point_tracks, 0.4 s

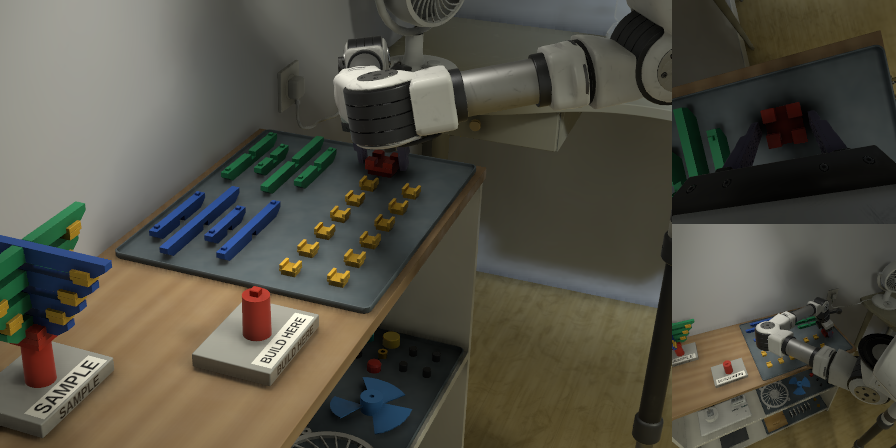R 81 -113 1929, 14 66 73, 92 19 -35, 66. Base. Camera 814, 1 -89 -46
0: (373.8, 105.9, 1.840)
1: (359.1, 153.3, 1.944)
2: (405.5, 161.9, 1.913)
base: (0.000, 0.000, 0.000)

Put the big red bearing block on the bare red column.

0: (373.9, 108.8, 1.843)
1: (369.7, 157.9, 1.939)
2: (394.5, 162.5, 1.923)
